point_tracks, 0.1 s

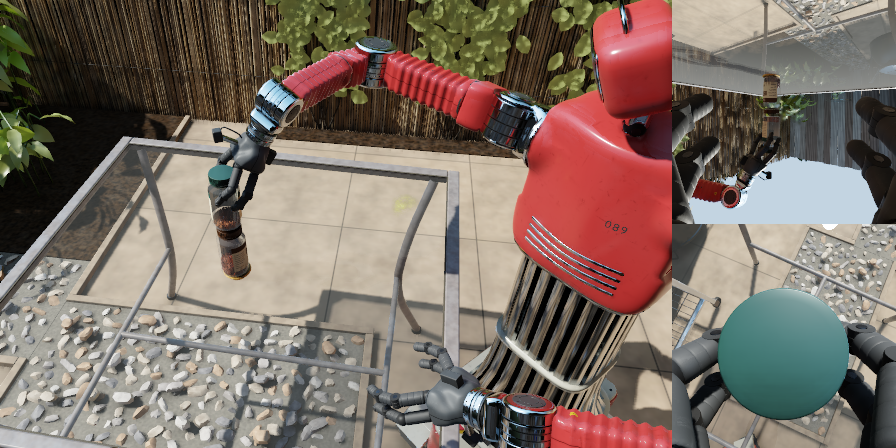R -238 -65 1198, -53 73 42, -31 -63 71, 50, tips 19 -32 146, 18 33 146, -18 33 146, -18 -34 146. L 110 259 945, -65 -8 76, -70 46 -55, 103, tips 19 60 146, 18 -60 146, -18 -60 146, -18 60 146. Camera 1674, 1 -75 -66
0: (250.4, 148.4, 1.147)
1: (226.8, 202.5, 1.173)
2: (221.5, 183.2, 1.223)
3: (0.019, -0.032, 0.146)
4: (0.018, 0.033, 0.146)
5: (-0.018, 0.033, 0.146)
6: (-0.018, -0.034, 0.146)
10: (457.7, 398.7, 0.854)
11: (376.0, 399.1, 0.911)
12: (422.4, 354.5, 0.979)
13: (0.019, 0.060, 0.146)
14: (0.018, -0.060, 0.146)
15: (-0.018, -0.060, 0.146)
16: (-0.018, 0.060, 0.146)

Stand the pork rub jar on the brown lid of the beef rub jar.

0: (250.6, 148.4, 1.147)
1: (226.4, 200.4, 1.177)
2: (222.2, 185.2, 1.217)
3: (0.019, -0.006, 0.138)
4: (0.018, -0.005, 0.132)
5: (-0.018, -0.006, 0.132)
6: (-0.018, 0.004, 0.132)
10: (457.8, 398.7, 0.854)
11: (376.0, 399.2, 0.911)
12: (422.6, 354.5, 0.979)
13: (0.019, 0.061, 0.146)
14: (0.018, -0.061, 0.146)
